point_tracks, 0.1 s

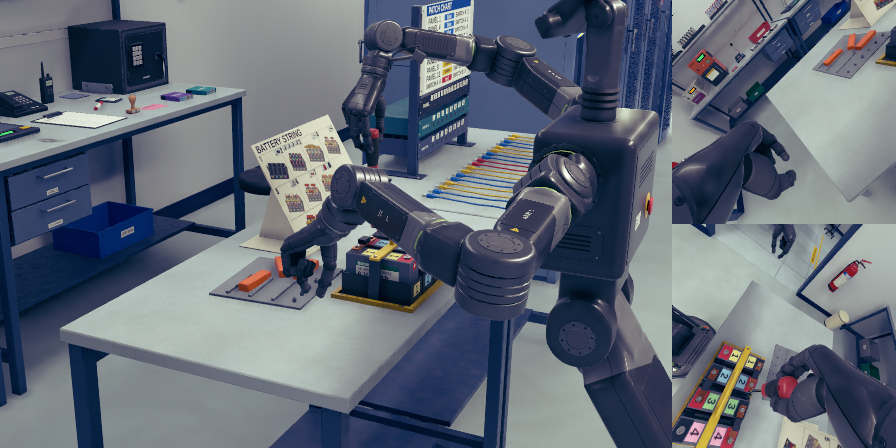R 81 -182 2027, 16 85 50, -60 49 -64, 26, tips 16 29 126, 22 70 129, 2 69 130, -11 42 63, -21 38 58. L -39 107 1563, 0 95 31, 81 18 -55, 6, tips 16 -32 124, 16 -62 126, 6 -43 74, -10 -40 66, -22 -39 59. Base. Camera 792, 0 -95 -31
0: (364.6, 88.5, 1.966)
1: (378.4, 134.8, 2.042)
2: (366.2, 144.0, 2.012)
3: (0.016, 0.029, 0.126)
4: (0.022, 0.070, 0.129)
5: (0.002, 0.069, 0.130)
6: (-0.011, 0.042, 0.063)
7: (-0.021, 0.038, 0.058)
10: (311.0, 218.7, 1.526)
11: (317.9, 288.5, 1.556)
12: (305.5, 285.1, 1.571)
13: (0.016, -0.032, 0.124)
14: (0.016, -0.062, 0.126)
15: (0.006, -0.043, 0.074)
16: (-0.010, -0.040, 0.066)
17: (-0.022, -0.039, 0.059)
base: (0.000, 0.000, 0.000)

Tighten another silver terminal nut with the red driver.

0: (369.3, 83.2, 1.988)
1: (381.6, 131.0, 2.057)
2: (373.2, 137.0, 2.038)
3: (0.016, 0.044, 0.122)
4: (0.021, 0.063, 0.127)
5: (0.003, 0.061, 0.127)
6: (-0.011, 0.043, 0.063)
10: (311.0, 218.9, 1.525)
11: (317.8, 288.7, 1.556)
12: (305.4, 285.3, 1.570)
13: (0.015, -0.032, 0.124)
17: (-0.021, -0.039, 0.059)
